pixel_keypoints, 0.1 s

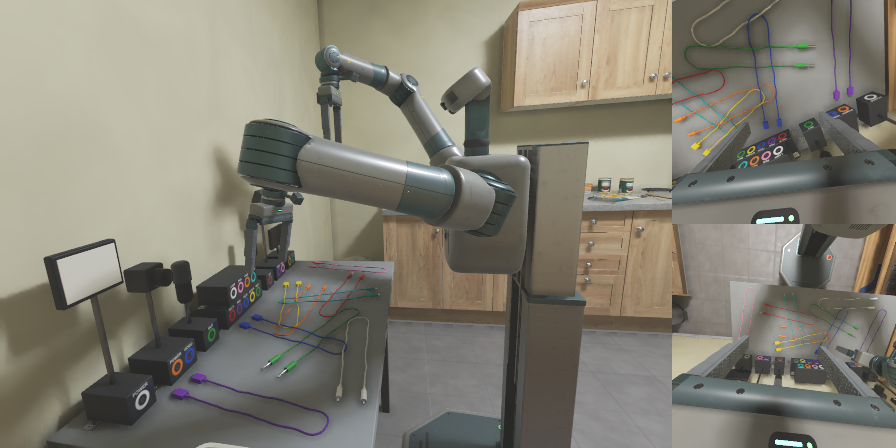R -9 -292 1128, 6 98 20, -27 21 -94, 128. L -189 107 893, -14 97 20, -47 11 -88, 128. Base. Camera 1301, -6 -98 -20

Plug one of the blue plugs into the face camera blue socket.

R494319500502374500490372500 L448498507425570524459548516
